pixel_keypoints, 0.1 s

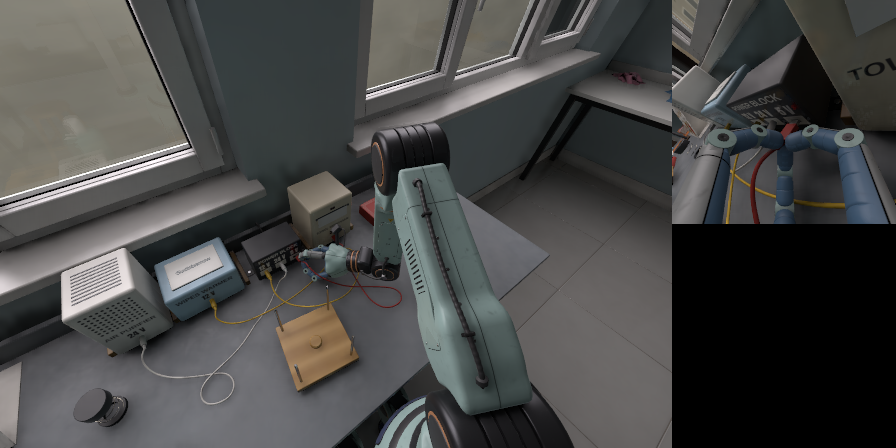R -99 105 815, -92 2 39, 36 44 82, 5, tips 0 -10 134, 9 5 130, -9 7 134. Base. Camera 720, 0 -68 -74

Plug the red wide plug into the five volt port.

R503554500465551505466554496t500505497i498499500m506495495 B500500500
